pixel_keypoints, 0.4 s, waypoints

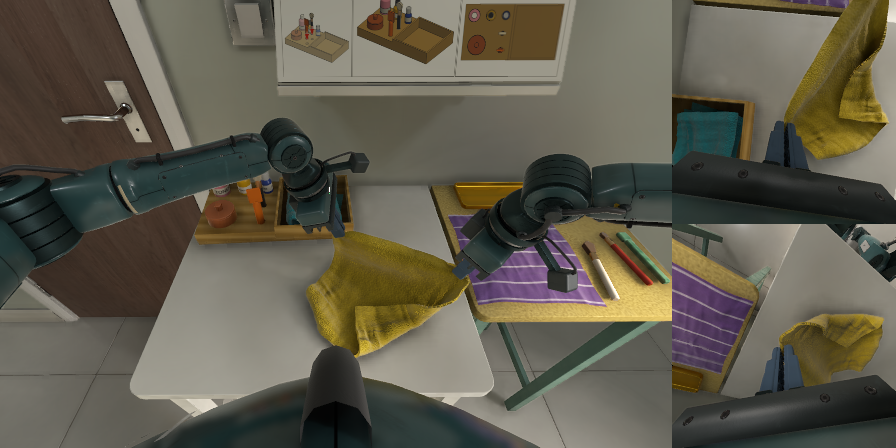R 213 75 511, -14 54 83, -73 50 -46, 4. L 4 9 578, 35 56 75, -6 81 -58, 3. Base. Head 0 46. Camera 539, 0 -70 -72

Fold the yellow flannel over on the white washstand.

R669472501623521506619533509 L457443417487513440487491444 B500500500 E500500
